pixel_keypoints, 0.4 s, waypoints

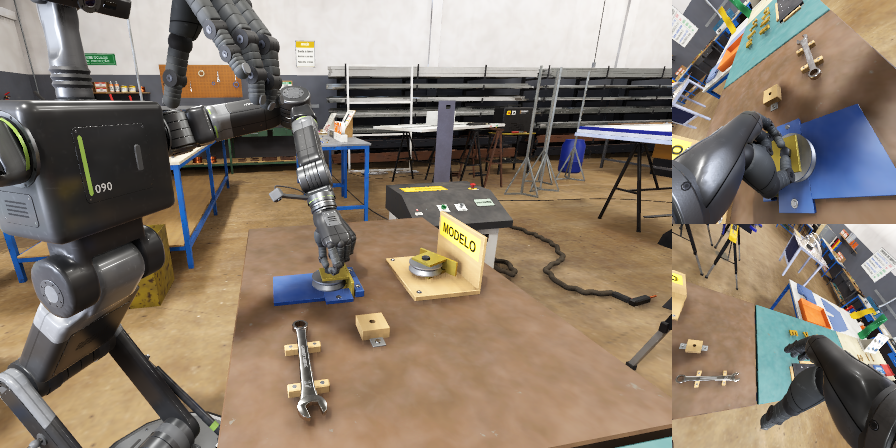R -115 -126 351, 1 95 32, 94 10 -33, 96, tips 15 -12 123, 21 106 124, 4 106 125, -13 107 122, -28 104 102. L -14 108 803, 1 95 32, -45 -28 85, 5, tips 17 -32 107, 18 -60 108, 7 -45 63, -10 -43 57, -22 -42 51. Base. Camera 394, -1 -95 -32

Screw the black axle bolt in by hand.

R366114499 L493495500492568497493573502t501488494i502512494m500500500r499500499l500500500 B500500500
